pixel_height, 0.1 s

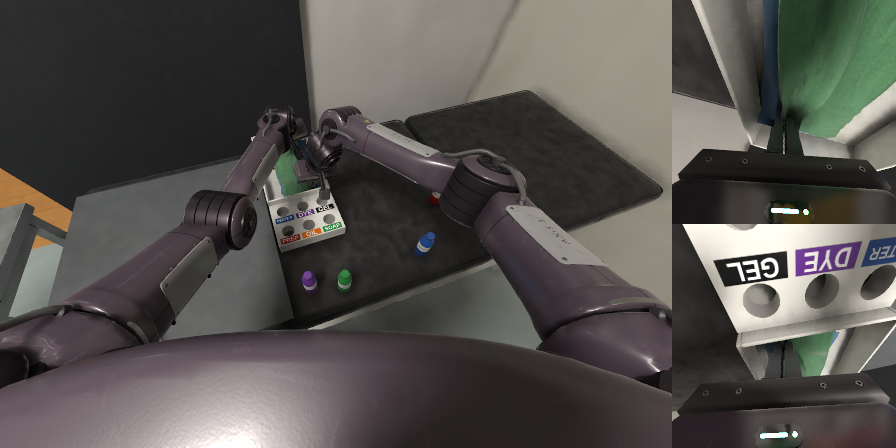R -78 572 498, -25 92 31, -93 -14 -33, 3. L -146 574 679, 1 85 53, -92 21 -32, 2. Base. Camera 618, 0 85 52, 100 0 0

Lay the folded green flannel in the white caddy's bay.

R311182046500500500502 L294143044500500500501 B500500500
